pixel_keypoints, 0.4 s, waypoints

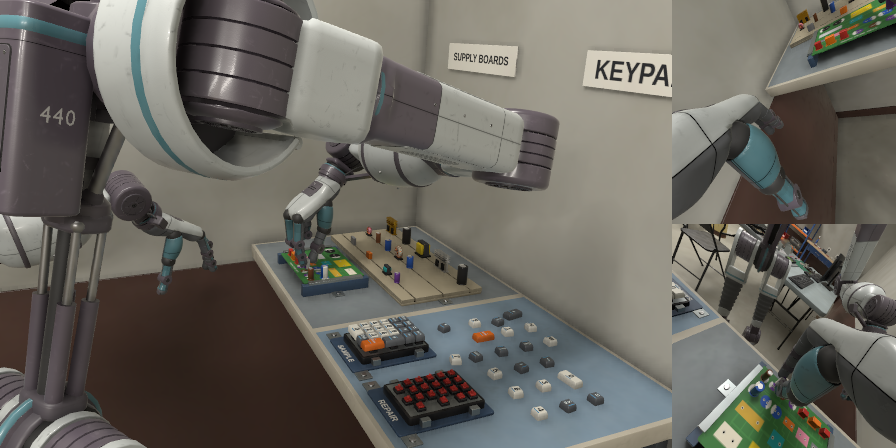R -61 69 1234, -5 95 30, -81 14 -57, 0, tips 21 44 153, 24 71 156, 9 56 79. L -342 118 1335, 0 93 37, -57 30 -76, 119, tips 21 14 152, 30 -130 154, 6 -130 154. Base. Camera 528, 2 -95 -32

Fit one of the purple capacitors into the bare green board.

R472470501474549501467552501t501510497i502489497m500499501 L347503499328592500374559500i500500500m500500500 B499500500
